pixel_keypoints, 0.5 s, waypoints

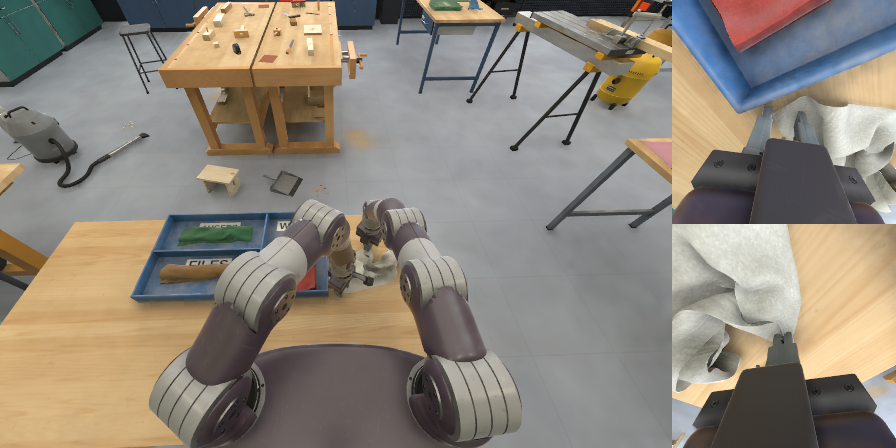R 125 90 1039, 0 61 80, -81 -46 35, 2. L 21 229 932, 1 60 80, 54 -68 50, 33. Base. Head 0 52. Camera 1690, 0 -61 -79

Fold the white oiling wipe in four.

R534507502532534504529532500 L505573503508588500502603506 B500500500
